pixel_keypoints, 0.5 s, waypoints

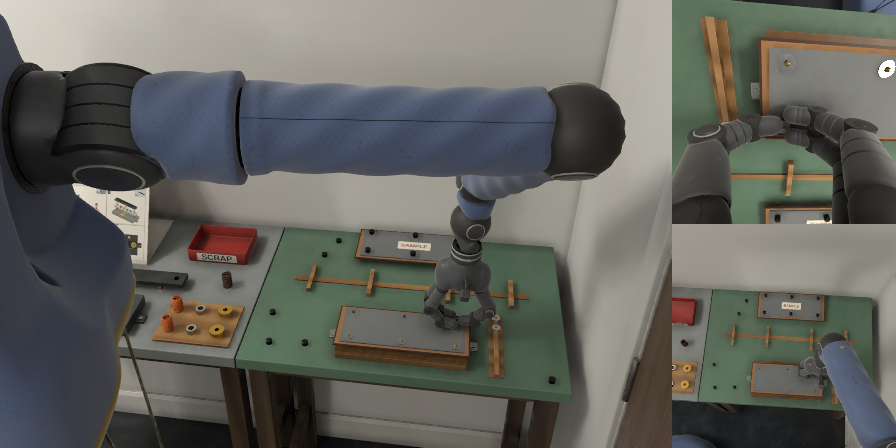R 253 209 1521, -1 81 58, -98 -11 14, 1, tips 0 -13 158, 15 8 158, -15 12 160. Base. Camera 1909, -3 -82 -57

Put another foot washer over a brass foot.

R624581500625647500612644500t500497500i500502500m500502500 B500501500
